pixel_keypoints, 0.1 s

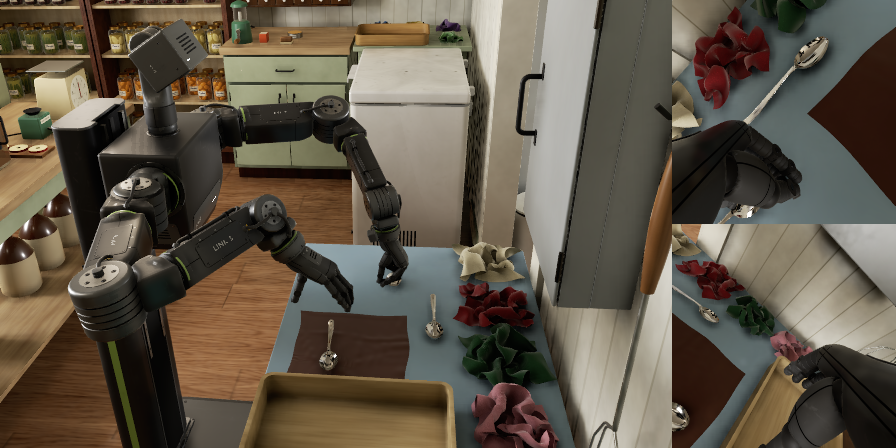R -27 140 1208, 3 88 47, 99 4 -12, 81, tips 13 -10 103, 18 89 104, 3 90 105, -11 90 102, -24 88 86. L 111 135 1558, -44 77 47, -89 -44 -11, 0, tips 12 -35 105, 20 -43 106, 5 -44 105, -8 -34 56, -18 -33 50. Base. Camera 1675, -3 -88 -47

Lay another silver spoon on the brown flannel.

L568523506542578506553584506t500505500i501495500m500495500r500500500l500500500 B500500500
